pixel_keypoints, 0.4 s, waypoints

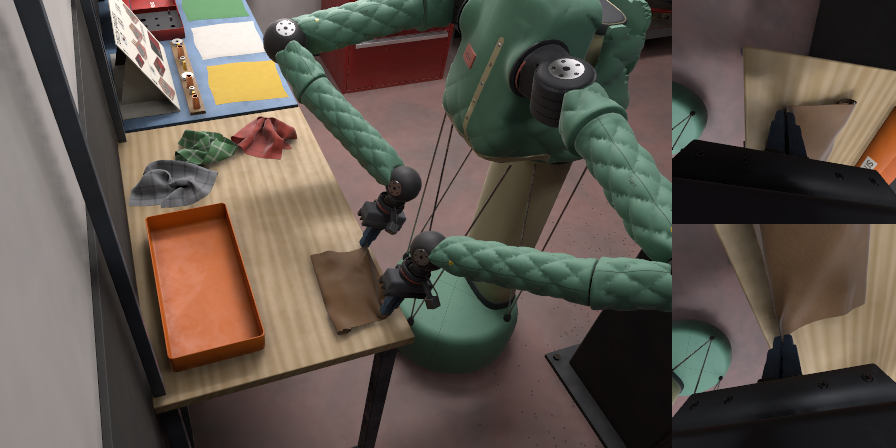R 78 47 1545, -41 69 59, -88 -13 -46, 2. L 121 204 1397, -40 70 59, -88 -13 -45, 2. Base. Camera 2011, 5 -69 -72

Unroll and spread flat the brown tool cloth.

R549478501531526500526525502 L573578501546626502552627500 B500500500
